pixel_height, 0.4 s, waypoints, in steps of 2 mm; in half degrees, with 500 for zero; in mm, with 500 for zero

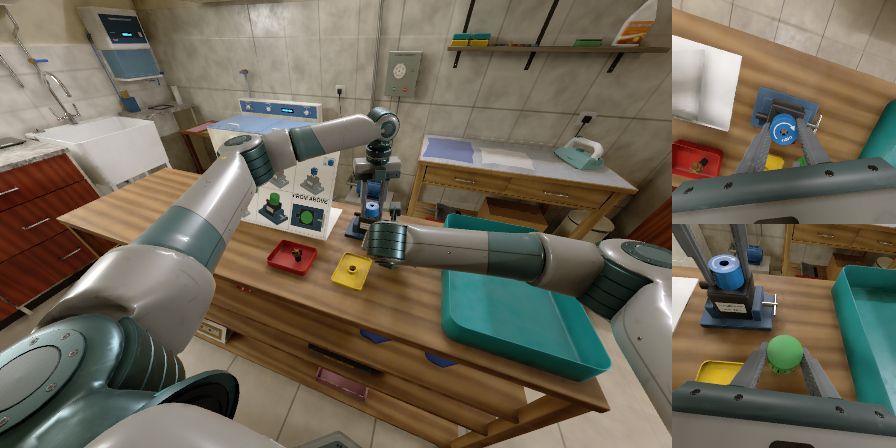R 169 483 451, 29 75 59, 90 0 -44, 56. L 115 423 593, 0 100 0, 100 0 9, 45. Camera 1380, 0 63 77, 100 0 0

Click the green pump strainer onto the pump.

R397236481500500500484 L370208479500562501486
